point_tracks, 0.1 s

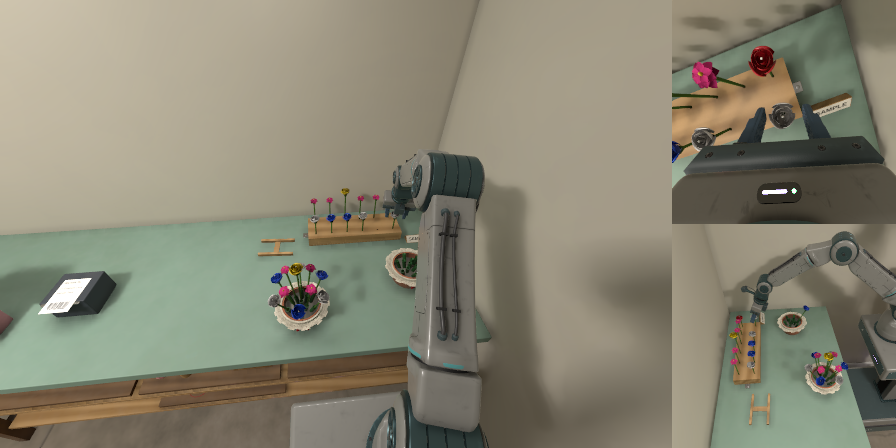R 223 -35 978, 5 47 88, 99 11 -11, 52. Base. Camera 736, 0 -75 -67
0: (400.0, 195.7, 0.872)
1: (384.8, 212.6, 0.982)
2: (404.4, 214.7, 0.974)
base: (0.000, 0.000, 0.000)

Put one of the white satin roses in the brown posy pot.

0: (399.9, 195.7, 0.872)
1: (387.3, 212.8, 0.982)
2: (401.7, 214.4, 0.975)
